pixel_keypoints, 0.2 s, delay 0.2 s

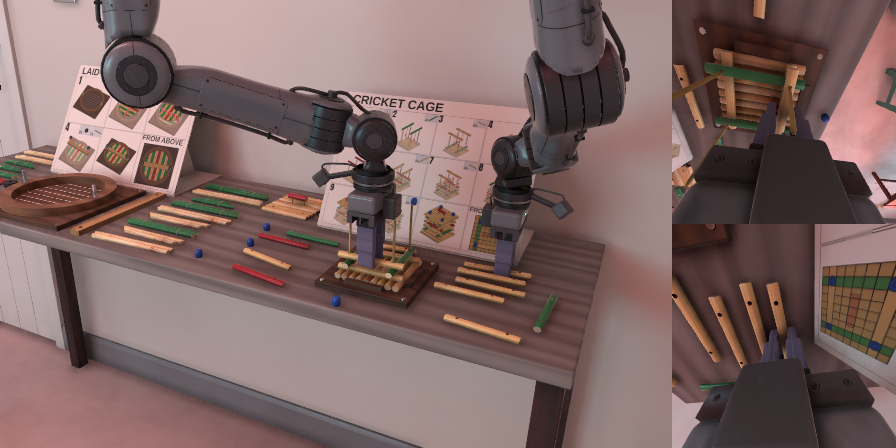R 303 79 1114, -1 93 37, 41 -33 85, 12. L 59 54 1048, -1 93 37, -45 33 -83, 24. Base. Camera 501, 1 -93 -38

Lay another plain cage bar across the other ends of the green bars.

R673454493665552498666546489 L532435499524543497536528501 B500500500
